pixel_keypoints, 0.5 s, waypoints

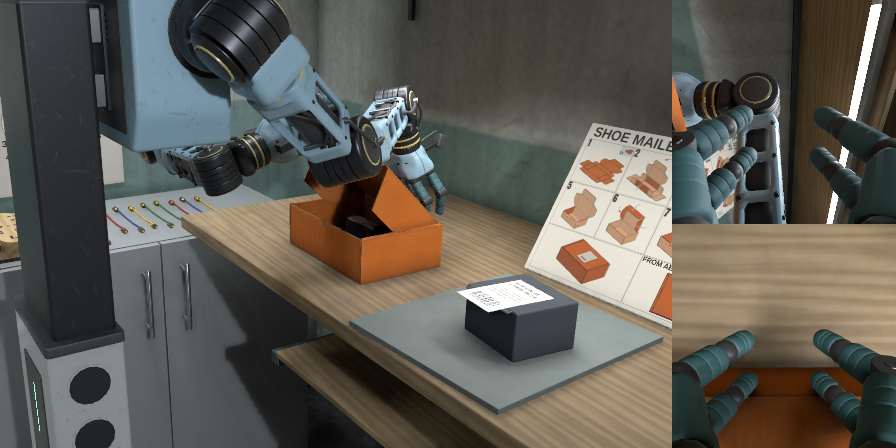R 169 -31 1469, 27 84 46, 53 27 -80, 43, tips 19 -29 131, 19 30 131, -19 29 131, -19 -30 131. L -19 -191 1311, 80 -47 38, -27 -84 -46, 44, tips 19 29 131, 19 -31 131, -19 -30 131, -19 29 131. Base. Camera 1376, 1 -95 -31

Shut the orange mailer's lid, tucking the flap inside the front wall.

R569396500575471498592482501i500500500m500500500r500501500 L434385503483311499495362502i500497500m500495501r500500500 B500500500
